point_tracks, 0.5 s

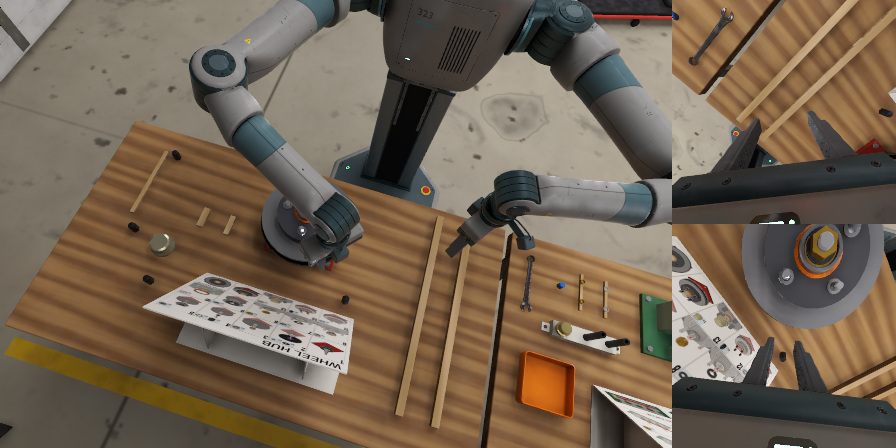R -18 87 927, -6 38 92, 85 -46 25, 33. L 317 44 946, -6 39 92, -80 53 -28, 80. Base. Camera 1044, 6 -39 -92
0: (330.0, 242.6, 0.817)
1: (317.9, 264.4, 0.921)
2: (336.7, 253.6, 0.934)
10: (483.7, 221.6, 0.836)
11: (448.8, 251.9, 0.932)
12: (477.5, 230.2, 0.960)
base: (0.000, 0.000, 0.000)

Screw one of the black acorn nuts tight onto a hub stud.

0: (351.3, 279.4, 0.856)
1: (345.7, 302.1, 0.956)
2: (346.9, 281.2, 0.977)
10: (483.8, 221.6, 0.836)
11: (449.0, 251.9, 0.932)
12: (477.6, 230.2, 0.960)
